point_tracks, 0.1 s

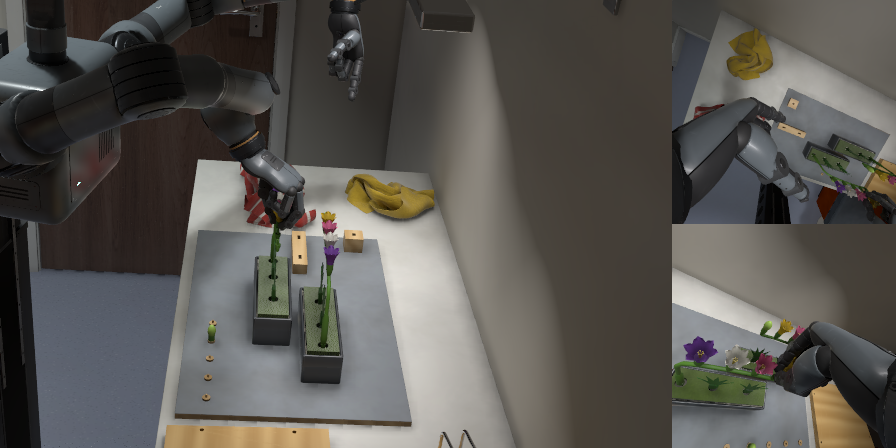R -101 -11 1749, -9 86 50, 96 22 -20, 0, tips 17 38 123, 24 49 123, 6 57 125, -14 43 56. L 9 -304 2019, -31 82 -48, -26 -55 -79, 70, tips 17 12 122, 29 -105 124, 6 -44 75, -13 -41 66. Base. Camera 1092, 9 -87 -48
0: (282.8, 156.7, 1.689)
1: (273.2, 215.7, 1.751)
2: (283.8, 218.1, 1.747)
3: (0.017, 0.038, 0.123)
4: (0.024, 0.049, 0.123)
5: (0.006, 0.057, 0.125)
6: (-0.014, 0.043, 0.056)
10: (356.5, 32.9, 2.076)
11: (333.5, 60.6, 1.984)
12: (344.8, 90.0, 2.055)
13: (0.017, 0.012, 0.122)
14: (0.029, -0.105, 0.124)
15: (0.006, -0.044, 0.075)
16: (-0.013, -0.041, 0.066)
base: (0.000, 0.000, 0.000)

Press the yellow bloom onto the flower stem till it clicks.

0: (282.7, 157.0, 1.690)
1: (273.0, 216.0, 1.752)
2: (283.6, 218.4, 1.748)
3: (0.017, 0.046, 0.120)
4: (0.024, 0.048, 0.123)
5: (0.006, 0.049, 0.121)
6: (-0.013, 0.043, 0.056)
10: (356.7, 33.1, 2.077)
11: (333.7, 60.7, 1.984)
12: (345.0, 90.2, 2.055)
15: (0.006, -0.044, 0.074)
